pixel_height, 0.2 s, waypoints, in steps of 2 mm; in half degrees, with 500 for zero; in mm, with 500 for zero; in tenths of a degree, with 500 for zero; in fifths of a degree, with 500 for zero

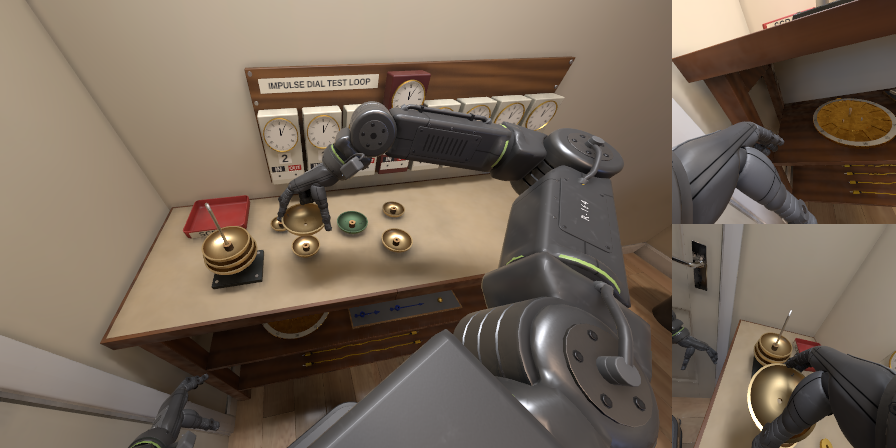R -60 298 314, -11 95 -29, -95 -2 30, 80, tips 13 -8 104, 20 87 105, 4 82 106, -8 35 47, -18 35 43. L -273 606 78, 35 90 24, 60 -1 -80, 81, tips 13 10 103, 18 -89 104, 3 -89 105, -11 -90 102, -24 -88 86. Base. Head -33 44. Camera 1311, 0 70 71, 100 0 0

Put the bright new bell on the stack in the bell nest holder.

R273199532500500501485t501529503i499482503m501485500r500499500l500500500 L207400353500500500500 B500500500
